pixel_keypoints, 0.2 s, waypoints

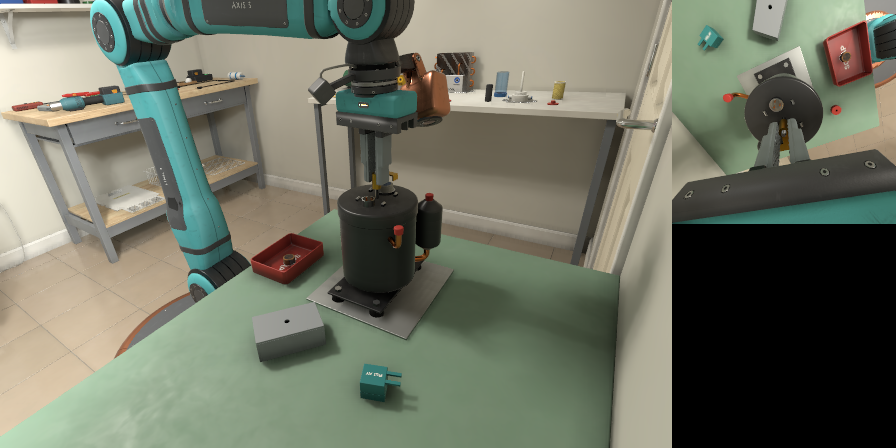R 61 -75 574, 7 88 46, -71 -28 64, 13. Camera 407, -7 -88 -46

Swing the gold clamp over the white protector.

R538303500546427509534425491
